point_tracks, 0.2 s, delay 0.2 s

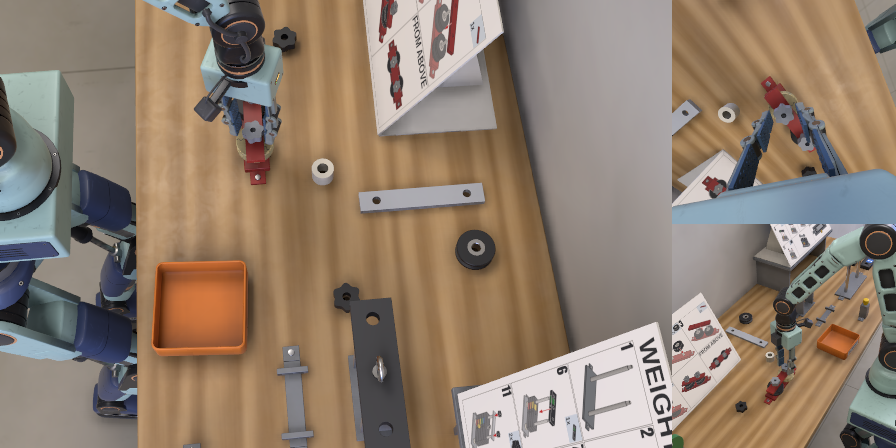R -125 -147 1265, -1 39 92, -96 -25 10, 43. Base. Camera 1183, 1 -39 -92
0: (244.2, 82.1, 1.154)
1: (271.6, 130.4, 1.262)
2: (231.7, 120.3, 1.268)
base: (0.000, 0.000, 0.000)

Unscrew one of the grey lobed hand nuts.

0: (243.9, 81.5, 1.155)
1: (264.9, 128.7, 1.263)
2: (238.3, 122.0, 1.267)
